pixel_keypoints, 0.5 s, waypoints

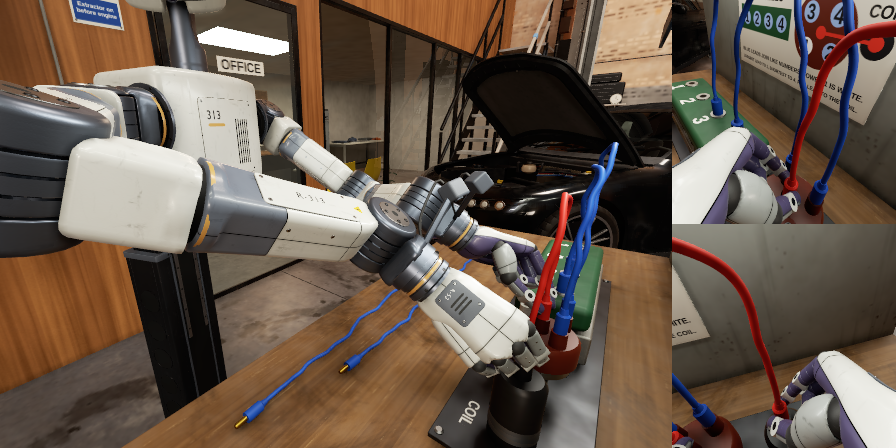R 225 150 373, 67 60 43, 32 29 -90, 2, tips 16 35 124, 16 59 126, 7 46 62, -10 43 56, -22 42 51. L 298 115 458, 32 88 -36, -91 18 -37, 1, tips 17 -36 123, 17 -60 125, 7 -45 63, -10 -43 56, -22 -42 51. Base. Camera 1202, -3 -95 -30

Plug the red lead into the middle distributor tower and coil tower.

R639612501675673514699700488t500491499i499508499m500499503r500499502l501500500 L660508500696620497709612503t500504500i500495500m500500501r500500500l501501501
